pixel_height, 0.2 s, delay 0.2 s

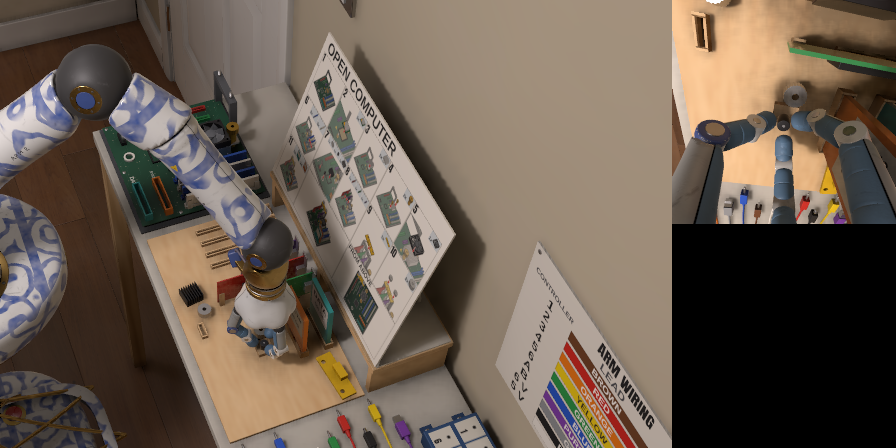R -18 1478 926, 0 100 0, 100 0 6, 18, tips 0 -17 146, 15 8 146, -15 8 147. Base. Camera 1516, 5 78 62, 100 -6 0

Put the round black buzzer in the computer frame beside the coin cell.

R263341032500500500501t500500500i500500500m500500500 B500500500
